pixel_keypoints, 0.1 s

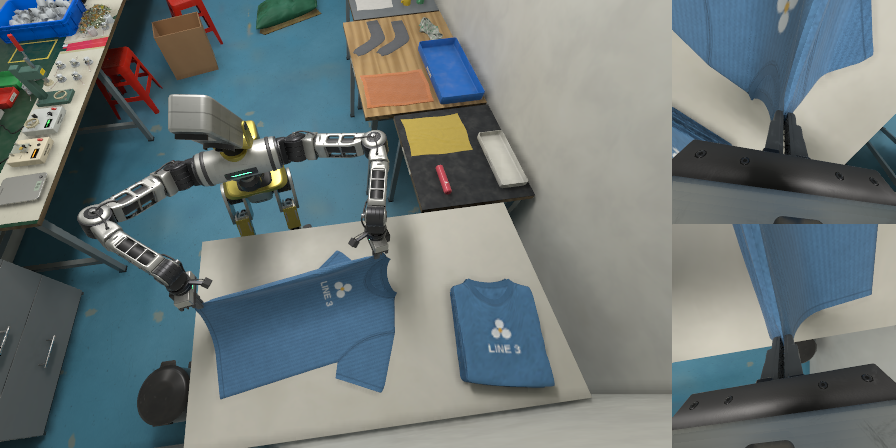R -461 271 1058, 10 63 77, 26 73 -64, 4. L 142 109 1117, 10 64 76, -26 -72 64, 4. Base. Camera 1981, -4 -48 -88

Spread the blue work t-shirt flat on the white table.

R344595473361620469360625474 L541514474540542477543553469 B500500500
